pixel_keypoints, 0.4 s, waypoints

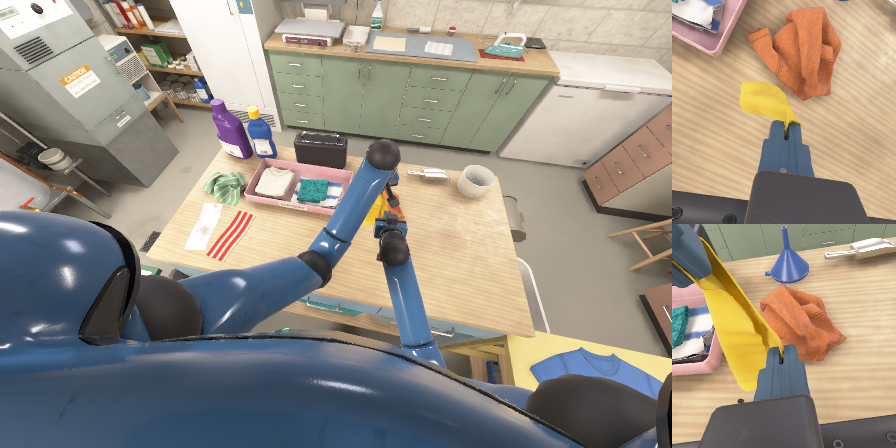R 178 -29 780, 11 -47 87, 99 10 -7, 2. L 138 -113 731, 13 19 97, 98 -17 -10, 2. Base. Camera 851, 0 -53 -85

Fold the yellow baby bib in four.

R561514482551489487554489489 L537430501540449500536450500 B500500500
